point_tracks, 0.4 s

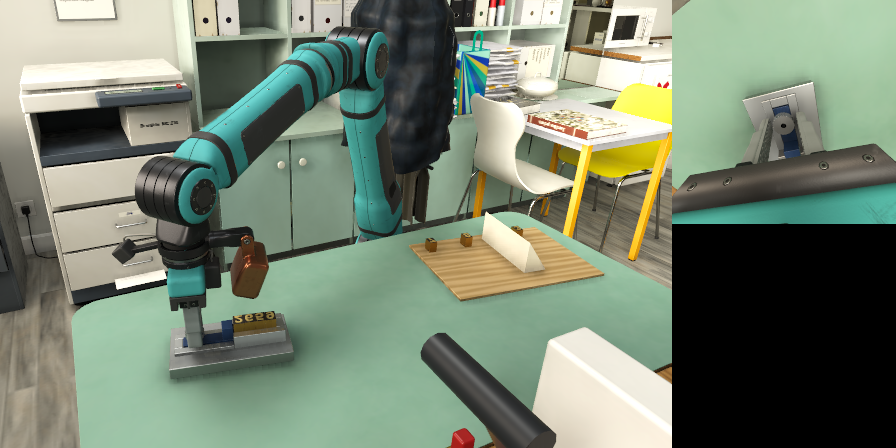R -211 159 795, -1 91 42, -22 -41 88, 35. Camera 1353, 1 -90 -43
0: (185.2, 258.6, 0.744)
1: (193.8, 340.1, 0.771)
2: (194.3, 318.5, 0.819)

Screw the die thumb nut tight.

0: (185.5, 259.3, 0.743)
1: (196.0, 336.7, 0.779)
2: (192.3, 322.2, 0.811)
